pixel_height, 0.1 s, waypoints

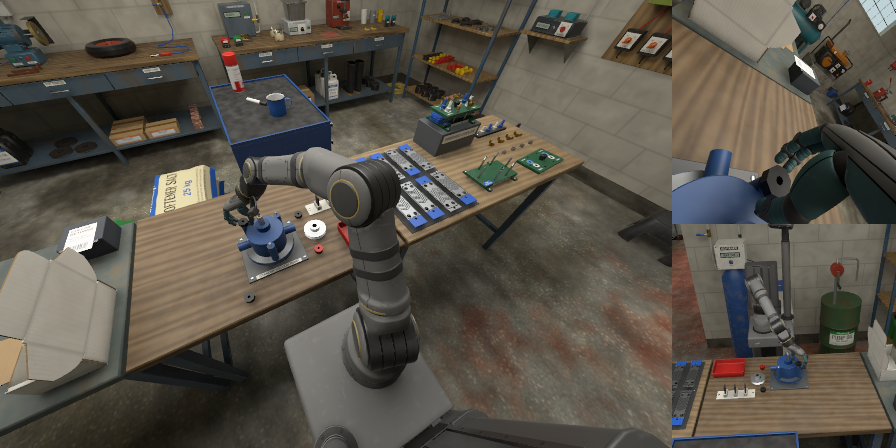R -286 529 436, 2 100 -1, -99 2 11, 39, tips 13 13 104, 20 65 105, 5 64 105. Base. Camera 660, 0 78 63, 100 0 0

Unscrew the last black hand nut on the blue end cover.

R242221131501544501501t500500500i500500500m501500500 B500499500
